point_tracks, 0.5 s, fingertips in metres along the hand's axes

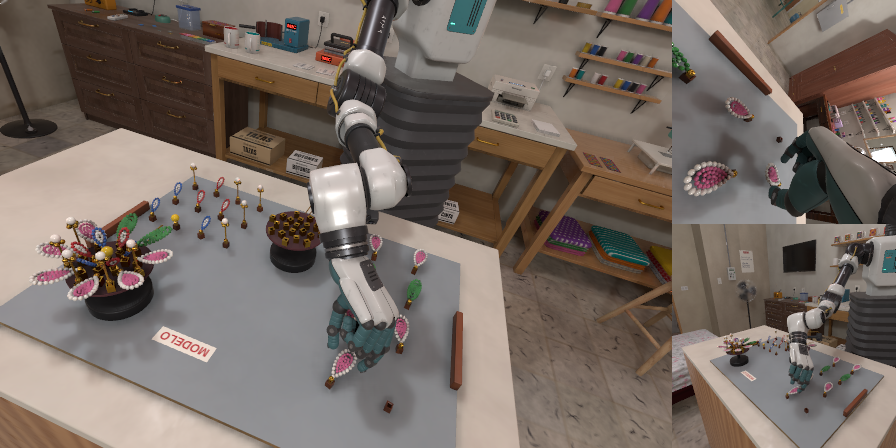R 19 179 476, -37 89 26, 78 44 -43, 22, tips 15 21 124, 15 72 126, 6 44 74, -10 40 66, -22 39 59. Base. Camera 475, 16 -78 -60
0: (382.7, 277.5, 0.445)
1: (336.7, 341.8, 0.485)
2: (360.5, 359.8, 0.467)
3 thumb: (0.015, 0.021, 0.124)
4 index: (0.015, 0.072, 0.126)
5 middle: (0.006, 0.044, 0.074)
6 ring: (-0.010, 0.040, 0.066)
7 little: (-0.022, 0.039, 0.059)
base: (0.000, 0.000, 0.000)

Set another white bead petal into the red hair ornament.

0: (381.7, 279.8, 0.449)
1: (336.0, 343.5, 0.489)
2: (359.6, 361.5, 0.471)
